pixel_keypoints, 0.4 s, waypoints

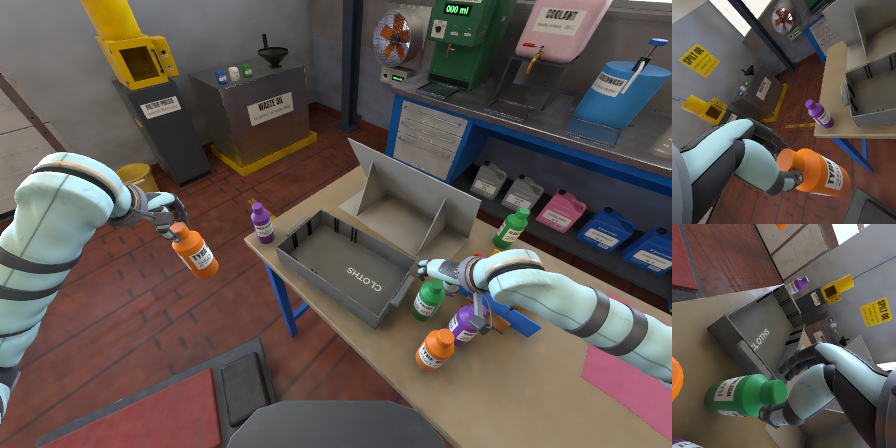R 222 135 570, 18 53 83, -72 -50 48, 47, tips 12 10 104, 17 69 105, 3 69 105. L -308 13 499, 0 69 72, 9 72 -69, 22, tips 13 -22 104, 17 -58 105, 4 -56 105. Base. Head 0 45. Camera 1503, 0 -69 -72

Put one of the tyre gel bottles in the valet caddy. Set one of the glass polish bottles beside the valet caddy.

R626519423624579430600551433t500500500i500500500m500501500 L310433498340516509345500489t502482494i500512496m500504499 B500500500
